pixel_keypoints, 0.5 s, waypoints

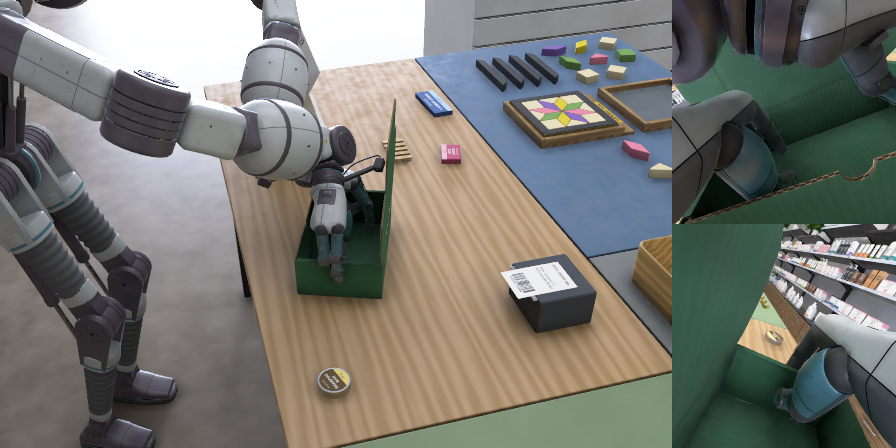R 4 92 1408, 9 97 23, -21 24 -95, 0, tips 21 48 151, 24 73 154, 9 57 78. L 40 5 1577, 38 86 35, -92 31 25, 14, tips 24 -37 150, 22 -88 155, 9 -54 93. Base. Camera 941, -4 -82 -58

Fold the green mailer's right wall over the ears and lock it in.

R496489504503578504501582504t500500500i500500499m500500501 L499444510505523513536508507t492538503i500500500m500500501 B500500500
